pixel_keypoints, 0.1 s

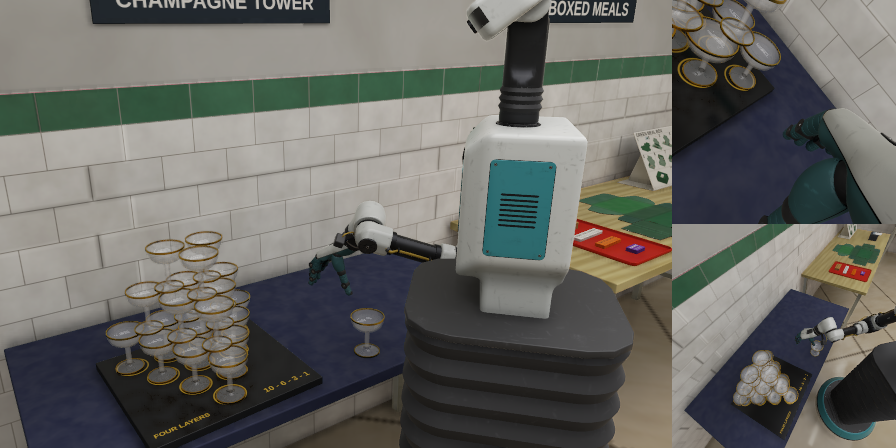R -15 157 1480, -1 94 33, -82 -19 53, 96, tips 15 -11 123, 21 103 125, 4 105 125, -13 106 122, -28 103 103. Base. Camera 825, 0 -94 -33

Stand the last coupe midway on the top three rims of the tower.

R492525499512598499475581499t500499500i500502500m500500500r500501500l500501500 B515537442
